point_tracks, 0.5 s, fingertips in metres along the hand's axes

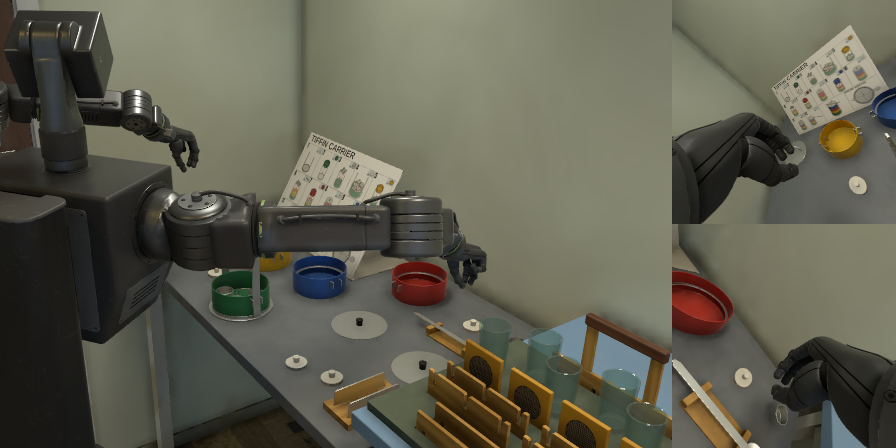R 267 120 1505, 16 89 42, 67 -41 61, 7, tips 13 31 103, 20 50 104, 5 51 104, -8 34 55, -18 33 49. L -345 -137 1688, 9 84 53, -52 50 -70, 12, tips 12 -27 105, 20 -51 105, 5 -51 105, -8 -33 56, -18 -32 50. Base. Camera 820, 2 -93 -38
0: (458.7, 229.5, 1.454)
1: (460.1, 284.0, 1.497)
2: (467.4, 278.1, 1.513)
3 thumb: (0.013, 0.031, 0.103)
4 index: (0.020, 0.050, 0.104)
5 middle: (0.005, 0.051, 0.104)
6 ring: (-0.008, 0.034, 0.055)
7 little: (-0.018, 0.033, 0.049)
10: (175.6, 116.7, 1.624)
11: (181.9, 167.2, 1.677)
12: (190.9, 161.1, 1.699)
13 thumb: (0.012, -0.027, 0.105)
14 index: (0.020, -0.051, 0.105)
15 middle: (0.005, -0.051, 0.105)
16 ring: (-0.008, -0.033, 0.056)
17 little: (-0.018, -0.032, 0.050)
base: (0.000, 0.000, 0.000)

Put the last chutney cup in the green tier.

0: (503.7, 267.0, 1.441)
1: (503.9, 323.2, 1.475)
2: (515.9, 316.1, 1.492)
3 thumb: (0.012, 0.025, 0.104)
4 index: (0.020, 0.053, 0.105)
5 middle: (0.005, 0.054, 0.105)
6 ring: (-0.009, 0.034, 0.055)
7 little: (-0.018, 0.033, 0.050)
10: (175.6, 116.6, 1.624)
11: (181.8, 167.1, 1.677)
12: (190.9, 161.1, 1.699)
17 little: (-0.017, -0.032, 0.049)
